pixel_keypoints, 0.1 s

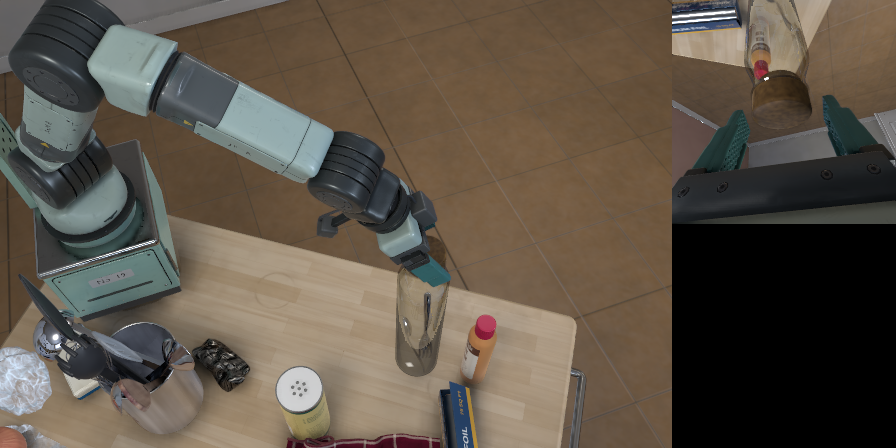R 132 37 881, 54 43 73, -14 -80 58, 80. Camera 1115, -7 -58 -81

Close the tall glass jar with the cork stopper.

R548469483
